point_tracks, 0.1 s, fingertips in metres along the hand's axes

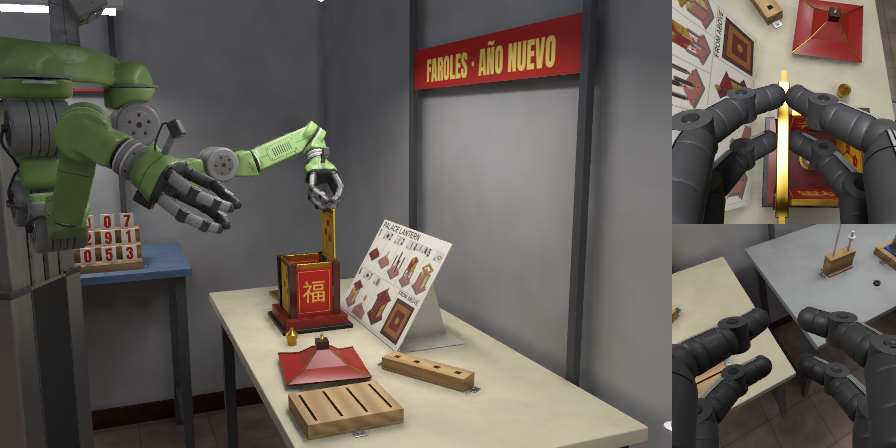R -170 -15 957, 86 50 -6, -16 17 -97, 18, tips 18 -17 147, 18 17 146, -18 17 146, -18 -17 147. L -20 -58 1777, 22 81 -54, -95 6 -30, 0, tips 18 8 145, 18 -7 145, -18 -11 147, -18 10 147. Base. Camera 576, -2 -99 -17
0: (155.2, 173.4, 0.964)
1: (226.4, 211.2, 0.975)
2: (218.1, 215.0, 0.939)
3 thumb: (0.018, -0.017, 0.147)
4 index: (0.018, 0.017, 0.146)
5 middle: (-0.018, 0.017, 0.146)
6 ring: (-0.018, -0.017, 0.147)
10: (318.9, 169.4, 1.842)
11: (324.3, 202.4, 1.774)
12: (331.1, 202.1, 1.780)
13 thumb: (0.018, 0.008, 0.145)
14 index: (0.018, -0.007, 0.145)
15 middle: (-0.018, -0.011, 0.147)
16 ring: (-0.018, 0.010, 0.147)
base: (0.000, 0.000, 0.000)

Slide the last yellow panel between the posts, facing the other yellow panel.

0: (155.1, 173.3, 0.964)
1: (226.4, 211.2, 0.975)
2: (218.0, 215.0, 0.938)
10: (319.0, 171.8, 1.843)
11: (324.3, 204.9, 1.775)
12: (331.2, 204.6, 1.781)
13 thumb: (0.018, 0.005, 0.144)
14 index: (0.018, -0.002, 0.143)
15 middle: (-0.018, 0.001, 0.142)
16 ring: (-0.018, -0.002, 0.142)
